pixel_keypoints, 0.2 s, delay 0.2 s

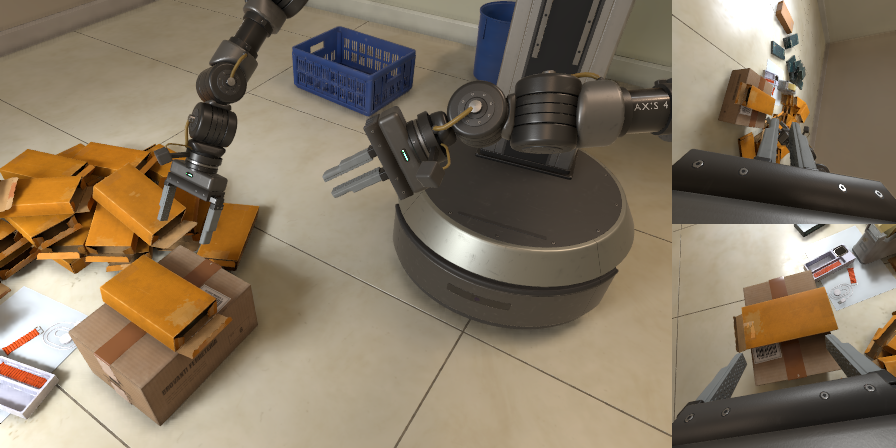R -302 4 981, -33 92 20, -82 -38 42, 110. L 1 -59 693, -87 38 33, -47 -82 -31, 16. Camera 968, 0 -74 -67

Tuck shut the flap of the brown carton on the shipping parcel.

R365416499372520499327482499 L574415536493450535505481534
